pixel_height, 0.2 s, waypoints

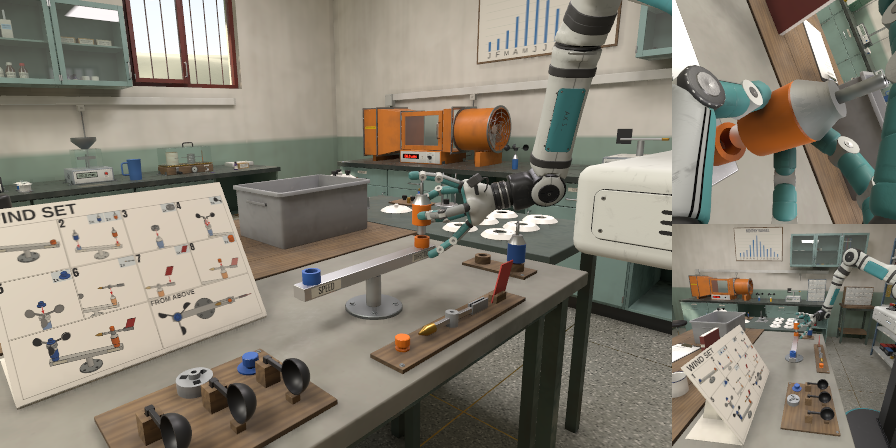R 192 202 968, -94 24 23, 23 -1 97, 38, tips 0 -28 146, 89 -29 145, 15 22 146, -15 22 145, -89 -29 145. Base. Camera 380, -1 22 97, 100 3 0

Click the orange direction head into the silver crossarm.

R424216167500500500485t500540471i500500500m496463478r502468483l500500500 B500500500
